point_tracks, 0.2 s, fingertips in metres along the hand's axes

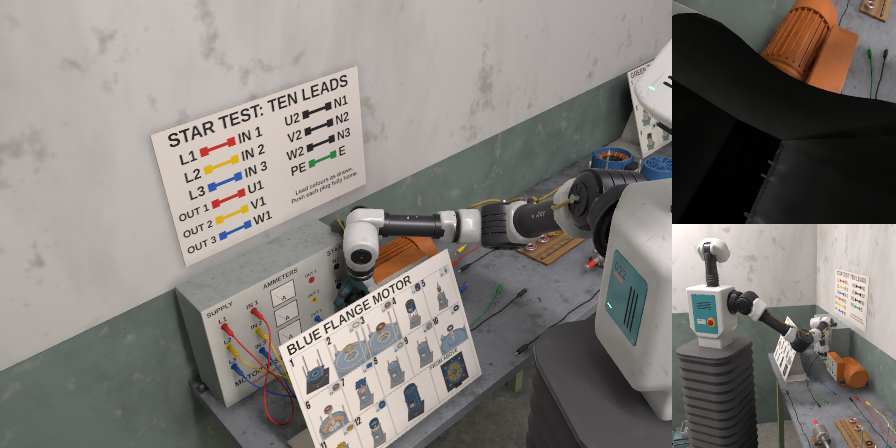R 17 201 1426, -52 77 36, 70 15 69, 0, tips 16 36 106, 19 55 109, 6 45 63, -10 44 56, -22 42 51. Base. Camera 1004, -9 -85 -52
0: (370.2, 270.6, 1.382)
1: (339.4, 308.8, 1.419)
2: (345.4, 309.2, 1.432)
3 thumb: (0.016, 0.036, 0.106)
4 index: (0.019, 0.055, 0.109)
5 middle: (0.006, 0.045, 0.063)
6 ring: (-0.010, 0.044, 0.056)
7 little: (-0.022, 0.042, 0.051)
base: (0.000, 0.000, 0.000)

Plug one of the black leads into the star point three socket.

0: (370.8, 271.2, 1.381)
1: (340.0, 309.4, 1.417)
2: (346.0, 309.9, 1.431)
3 thumb: (0.021, 0.054, 0.095)
4 index: (0.023, 0.036, 0.095)
5 middle: (0.006, 0.045, 0.062)
7 little: (-0.021, 0.041, 0.051)
